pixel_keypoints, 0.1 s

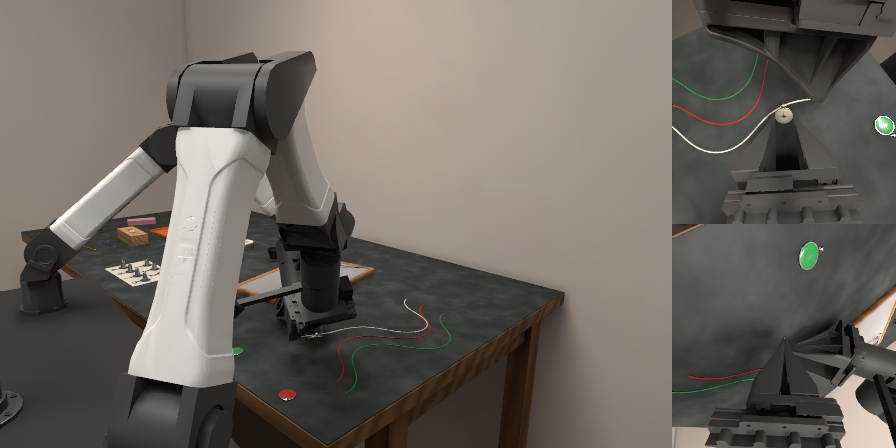R -71 184 798, -4 71 70, -29 -68 67, 0. L -39 187 839, 20 88 -42, -93 4 -36, 24. Camera 394, 1 -97 -23

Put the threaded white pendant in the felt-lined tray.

R452600497455674498453659498 L465564500465662501487658499
